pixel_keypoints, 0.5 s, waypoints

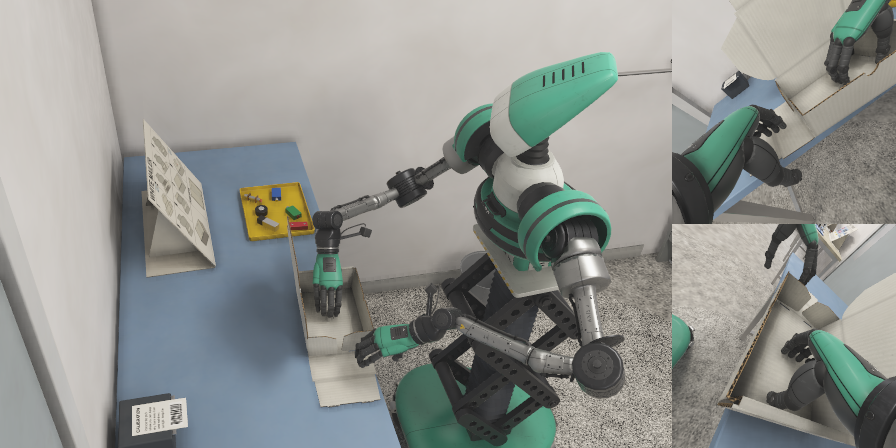R -9 208 1810, -5 79 61, 8 61 -79, 67, tips 15 6 124, 21 87 125, 4 89 125, -12 88 122, -27 86 110. L 104 317 1639, -23 67 70, 97 15 18, 72, tips 14 -4 124, 21 -90 126, 4 -91 125, -12 -92 122, -27 -93 108. Base. Camera 2150, 3 -79 -62

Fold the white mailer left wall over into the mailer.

R498568504496603501498632507t503504500m501499501r500500500l499503499 L522663467542713460500711472t500500500i500499500m500500500r500500500l499499500 B500500500
